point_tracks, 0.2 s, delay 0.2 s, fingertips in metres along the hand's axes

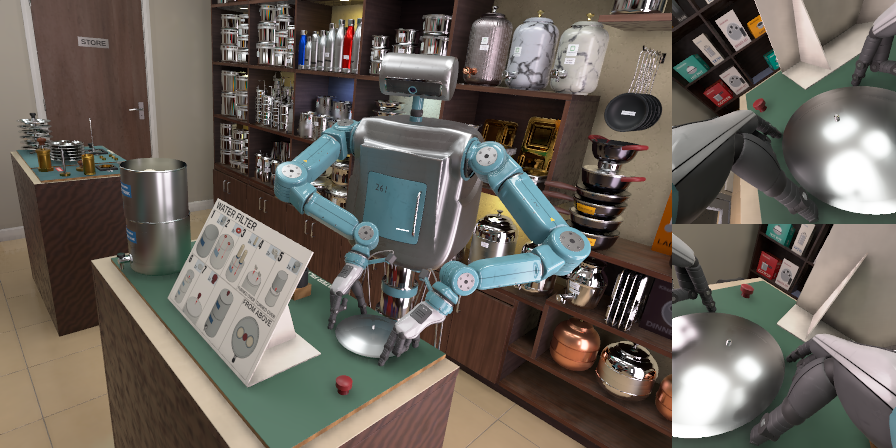R 30 244 1135, 8 98 16, -75 17 -64, 72, tips 15 -12 123, 15 106 124, 6 44 74. L 146 298 1012, -21 86 47, 75 -17 64, 72, tips 15 13 123, 15 -106 124, 6 -44 75. Base. Camera 632, 7 -94 -34
0: (342.8, 272.3, 1.116)
1: (359.2, 311.6, 1.164)
2: (333.2, 322.4, 1.106)
3 thumb: (0.015, -0.012, 0.123)
4 index: (0.015, 0.106, 0.124)
5 middle: (0.006, 0.044, 0.074)
10: (413.3, 311.9, 0.956)
11: (410.8, 344.5, 1.042)
12: (384.6, 358.6, 0.983)
13 thumb: (0.015, 0.013, 0.123)
14 index: (0.015, -0.106, 0.124)
15 middle: (0.006, -0.044, 0.075)
base: (0.000, 0.000, 0.000)

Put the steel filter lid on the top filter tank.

0: (345.9, 274.0, 1.108)
1: (362.3, 313.5, 1.157)
2: (336.3, 324.4, 1.098)
3 thumb: (0.016, -0.011, 0.123)
4 index: (0.015, 0.105, 0.124)
10: (409.4, 309.9, 0.965)
11: (407.2, 342.4, 1.050)
12: (381.2, 356.1, 0.992)
13 thumb: (0.016, 0.012, 0.123)
14 index: (0.015, -0.105, 0.124)
